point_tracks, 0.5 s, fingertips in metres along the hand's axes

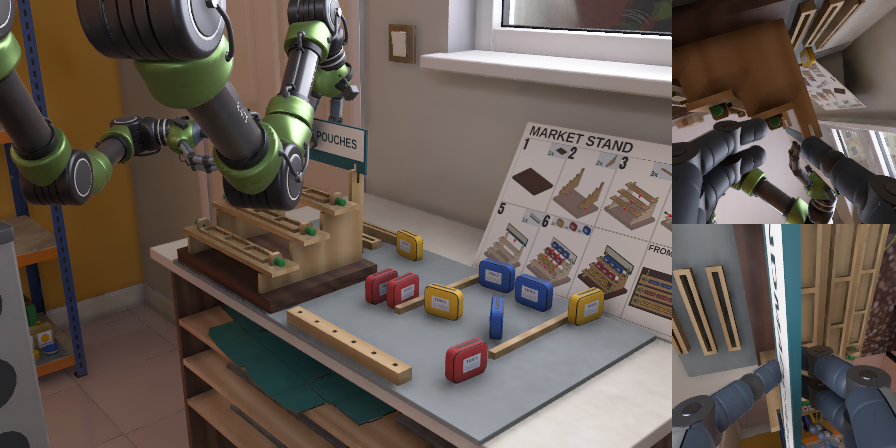R -42 -162 1406, -26 90 36, -75 5 -66, 0, tips 0 -8 143, 12 7 146, -12 6 146. L -244 -145 1589, 78 43 -46, 62 -63 46, 25, tips 0 22 146, 12 -20 147, -12 -20 147. Base. Camera 1419, -3 -94 -33
0: (329.0, 75.8, 1.363)
1: (316.7, 137.3, 1.412)
2: (308.5, 137.0, 1.399)
3 thumb: (0.000, -0.008, 0.143)
4 index: (0.012, 0.007, 0.146)
5 middle: (-0.012, 0.006, 0.146)
10: (182.5, 133.7, 1.643)
11: (228.1, 148.8, 1.599)
12: (213.5, 161.1, 1.578)
13 thumb: (0.000, 0.022, 0.146)
14 index: (0.012, -0.020, 0.147)
15 middle: (-0.012, -0.020, 0.147)
base: (0.000, 0.000, 0.000)

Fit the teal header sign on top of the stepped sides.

0: (328.0, 80.7, 1.370)
1: (315.9, 141.8, 1.419)
2: (307.8, 141.6, 1.406)
3 thumb: (0.000, 0.017, 0.129)
4 index: (0.012, -0.015, 0.134)
5 middle: (-0.012, -0.017, 0.133)
10: (182.5, 133.6, 1.643)
11: (228.0, 148.8, 1.599)
12: (213.5, 161.0, 1.578)
